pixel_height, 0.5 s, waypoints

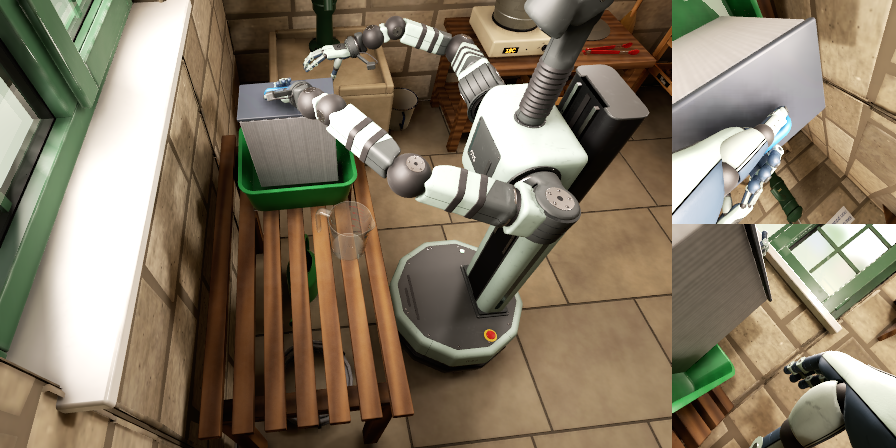R -46 802 1168, -55 82 -17, -78 -57 -24, 81, tips 12 -10 103, 18 89 104, 3 89 105, -11 90 102. L -149 647 947, -43 -32 84, 14 -95 -29, 0, tips 58 -79 66, 19 -49 74, 4 -46 73, -10 -44 71. Camera 1041, 1 81 58, 100 -1 0

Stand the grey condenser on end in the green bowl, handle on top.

R319073239500500500499t500500500i500499500m500500500r500500500 L279081366499500499500t496499501i500502499m500500500r500500500
